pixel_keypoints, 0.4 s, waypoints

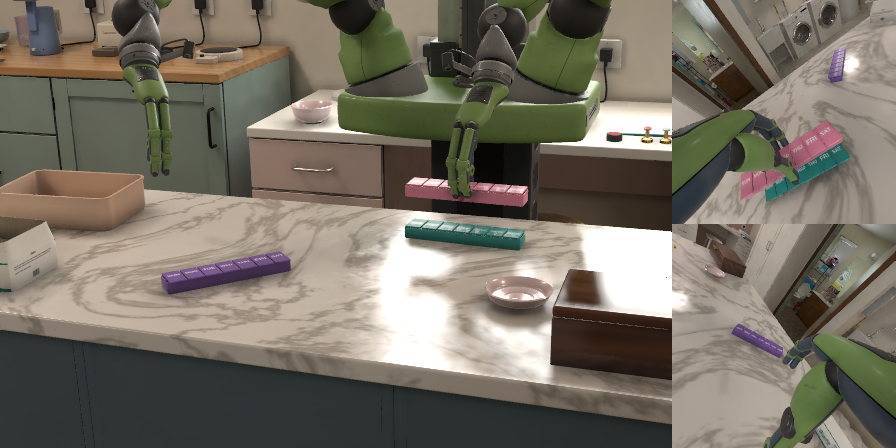R -287 -100 1628, -1 98 19, 27 19 -94, 118, tips 15 -28 141, 23 110 144, 6 110 144. L 214 -68 1608, 3 95 31, 41 -30 86, 39, tips 21 -35 147, 25 -89 145, 7 -89 144. Camera 540, -3 -95 -31

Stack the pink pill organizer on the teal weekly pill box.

R318291500 L635332502638437498629449506t501493500i500506500m500503500
